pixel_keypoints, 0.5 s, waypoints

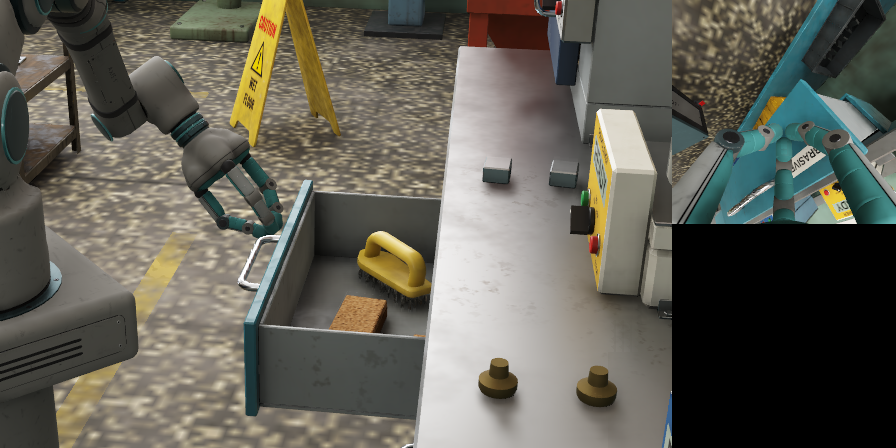R -109 1 1786, 63 77 5, 75 -59 -29, 6, tips 0 -13 179, 11 6 179, -11 6 179. Camera 1444, 1 -91 -41

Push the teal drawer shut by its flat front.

R414433500456525500466514501t500499500i500500500m500500500
